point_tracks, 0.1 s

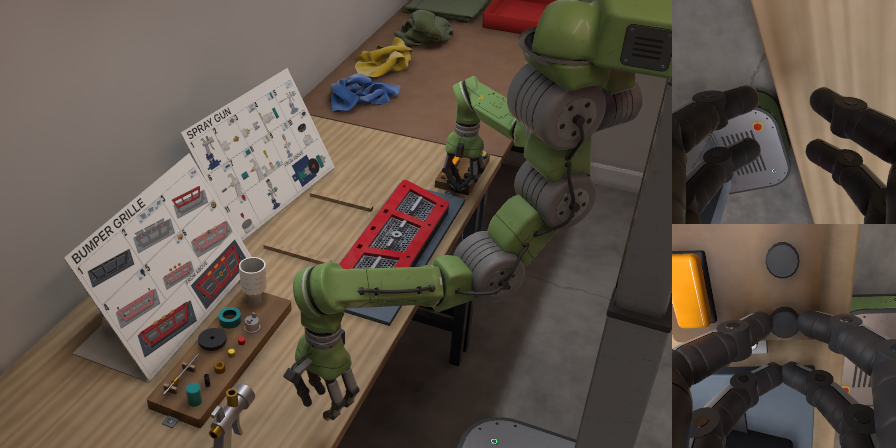R 328 -110 2173, 0 81 58, 91 25 -35, 14, tips 18 -14 146, 18 16 146, -18 4 147, -18 -8 146. L -21 308 1450, 0 81 58, -76 -37 53, 29, tips 18 23 146, 18 -23 146, -18 -23 146, -18 23 146. Base. Camera 1209, 0 -81 -58
0: (464.4, 141.1, 2.103)
1: (454.1, 179.6, 2.179)
2: (466.4, 182.5, 2.167)
3: (0.018, -0.014, 0.146)
4: (0.018, 0.016, 0.146)
5: (-0.018, 0.004, 0.147)
6: (-0.018, -0.008, 0.146)
10: (322.3, 349.6, 1.381)
11: (312.6, 392.6, 1.463)
12: (333.9, 406.4, 1.437)
13: (0.018, 0.023, 0.146)
14: (0.018, -0.023, 0.146)
15: (-0.018, -0.023, 0.146)
16: (-0.018, 0.023, 0.146)
base: (0.000, 0.000, 0.000)

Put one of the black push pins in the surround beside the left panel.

0: (464.8, 137.3, 2.098)
1: (457.0, 176.7, 2.171)
2: (464.3, 178.4, 2.164)
3: (0.018, -0.009, 0.145)
4: (0.018, 0.011, 0.144)
5: (-0.018, -0.002, 0.143)
6: (-0.018, -0.002, 0.144)
10: (322.5, 349.6, 1.381)
11: (312.7, 392.6, 1.463)
12: (334.1, 406.4, 1.437)
14: (0.018, -0.024, 0.146)
15: (-0.018, -0.024, 0.147)
16: (-0.018, 0.024, 0.147)
